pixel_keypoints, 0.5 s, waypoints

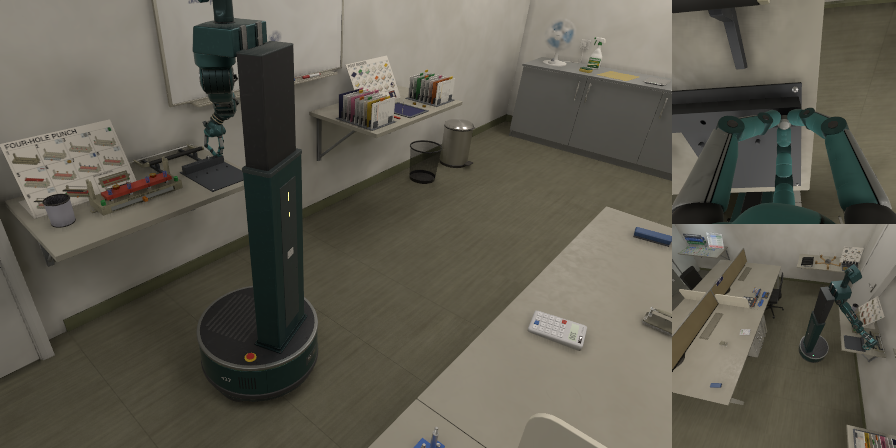R -571 -343 2282, -3 86 52, 98 -9 20, 11, tips 0 -14 152, 12 7 152, -12 7 152. Base. Camera 950, 2 -86 -52

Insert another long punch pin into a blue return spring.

R378345490378381491382381490t500511494i483490490m517490490 B500500500
